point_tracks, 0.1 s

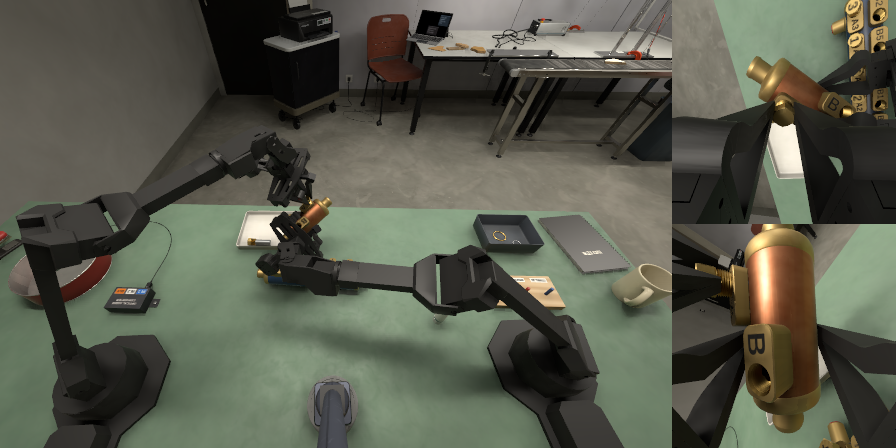R -85 -3 712, 3 -45 89, 59 73 35, 54. L -75 -64 677, 29 49 82, -31 86 -40, 17. Camera 666, 0 -66 -75
0: (295.8, 245.5, 0.605)
1: (294.3, 211.6, 0.699)
2: (311.8, 231.6, 0.725)
10: (284.2, 166.7, 0.578)
11: (302.8, 204.0, 0.669)
12: (308.0, 192.1, 0.684)

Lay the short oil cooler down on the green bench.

0: (295.8, 245.6, 0.605)
1: (295.4, 213.2, 0.700)
2: (310.5, 230.4, 0.723)
10: (284.2, 166.7, 0.578)
11: (305.5, 202.2, 0.669)
12: (305.3, 193.8, 0.684)
